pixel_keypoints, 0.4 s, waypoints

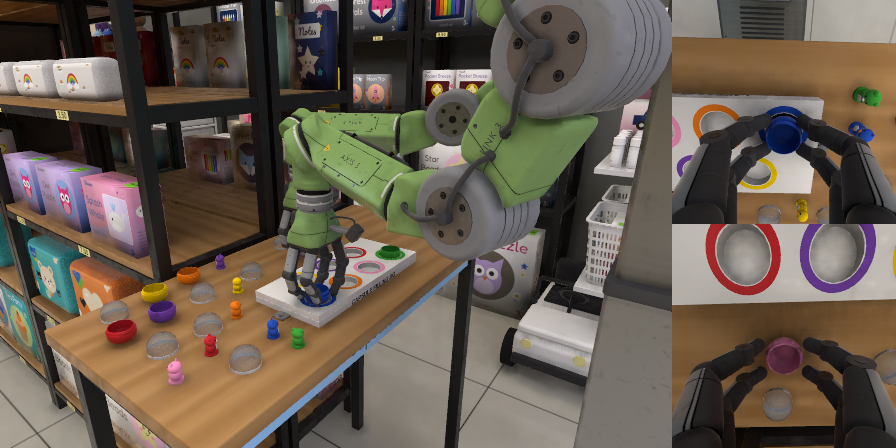R -67 47 1009, 2 94 33, -61 27 -74, 41, tips 19 -28 147, 18 29 146, -18 29 147, -18 -29 147. L -32 115 778, 1 94 33, -61 27 -74, 26, tips 19 21 146, 18 -22 146, -18 -22 147, -18 22 146. Base. Camera 403, -2 -94 -33

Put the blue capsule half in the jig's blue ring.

R467457502476529496462539507t500508500i500492500m500492500r500508500 L479502501471608498490591504t500503500i500496500m500496500r500503500 B500500500
